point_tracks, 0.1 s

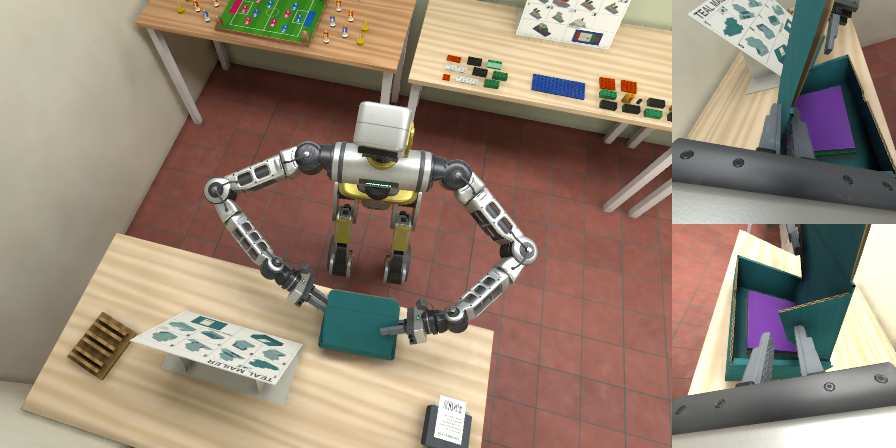R -29 255 1305, 80 59 14, -18 46 -87, 26. L 144 312 1238, -93 21 30, 18 -45 88, 8. Base. Camera 2188, -2 -43 -90
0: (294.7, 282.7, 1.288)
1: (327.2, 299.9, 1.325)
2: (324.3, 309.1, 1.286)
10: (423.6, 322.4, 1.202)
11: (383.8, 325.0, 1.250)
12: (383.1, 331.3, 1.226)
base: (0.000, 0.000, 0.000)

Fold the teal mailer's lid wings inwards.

0: (296.6, 280.8, 1.316)
1: (327.8, 300.2, 1.345)
2: (325.3, 307.3, 1.302)
10: (423.3, 317.3, 1.225)
11: (383.9, 323.1, 1.262)
12: (383.6, 326.7, 1.243)
